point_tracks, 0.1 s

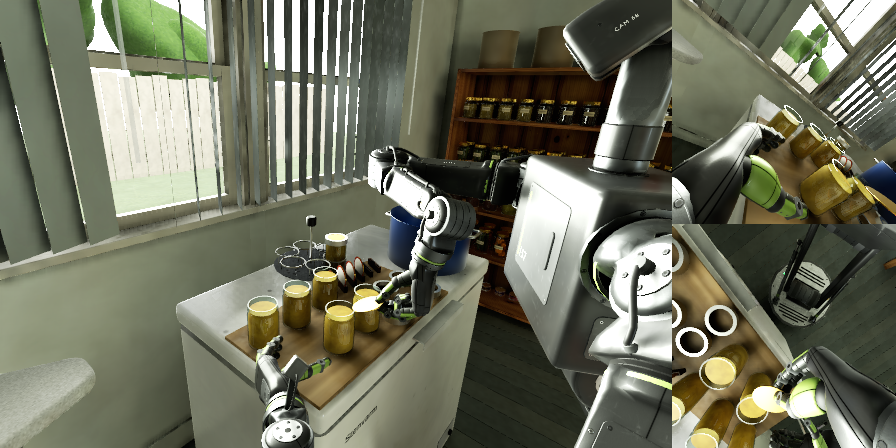R 94 155 705, -77 39 50, 49 87 6, 0, tips 15 40 124, 23 53 125, 6 53 125, -10 43 56, -22 42 51. L -67 242 671, 44 -9 90, 89 19 -41, 91, tips 15 6 124, 21 -100 126, 4 -100 126, -12 -100 122, -27 -98 106. Base. Camera 527, 4 -94 -34
0: (438.1, 282.5, 0.645)
1: (380.1, 297.1, 0.704)
2: (385.0, 305.7, 0.706)
3: (0.015, 0.040, 0.124)
4: (0.023, 0.053, 0.125)
5: (0.006, 0.053, 0.125)
6: (-0.010, 0.043, 0.056)
7: (-0.022, 0.042, 0.051)
10: (259.4, 383.0, 0.564)
11: (325.2, 362.2, 0.648)
12: (275.2, 342.1, 0.694)
13: (0.015, 0.006, 0.124)
14: (0.021, -0.100, 0.126)
15: (0.004, -0.100, 0.126)
16: (-0.012, -0.100, 0.122)
17: (-0.027, -0.098, 0.106)
base: (0.000, 0.000, 0.000)

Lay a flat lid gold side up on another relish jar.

0: (435.2, 281.4, 0.646)
1: (377.7, 296.3, 0.706)
2: (382.7, 304.9, 0.707)
3: (0.016, 0.052, 0.120)
4: (0.022, 0.047, 0.123)
5: (0.005, 0.048, 0.122)
7: (-0.021, 0.042, 0.051)
10: (259.5, 383.0, 0.564)
11: (325.3, 362.2, 0.648)
12: (275.2, 342.0, 0.694)
13: (0.015, 0.007, 0.124)
17: (-0.028, -0.099, 0.105)
